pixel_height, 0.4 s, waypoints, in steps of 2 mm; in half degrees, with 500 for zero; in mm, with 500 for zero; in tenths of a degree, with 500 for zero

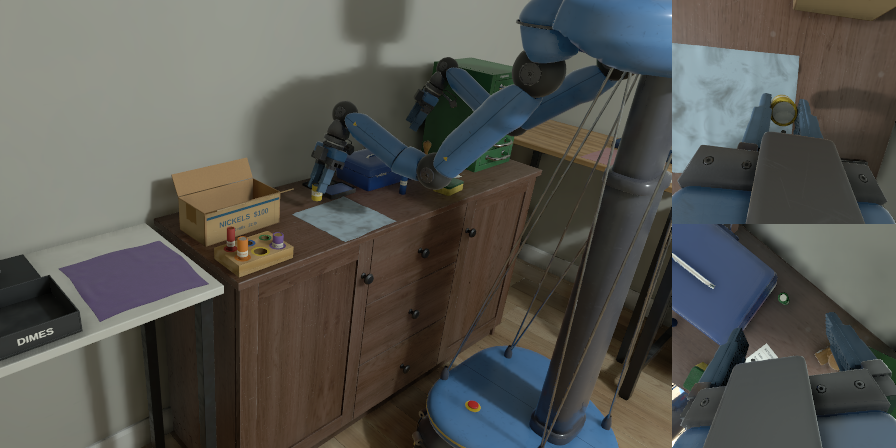R 318 546 2003, -43 90 0, -1 0 100, 94. L -8 630 1540, -30 92 -24, -65 0 76, 30. Base. Camera 1511, 3 44 90, 100 -7 0

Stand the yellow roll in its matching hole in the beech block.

R412122482 L310197453499505500470 B500500500
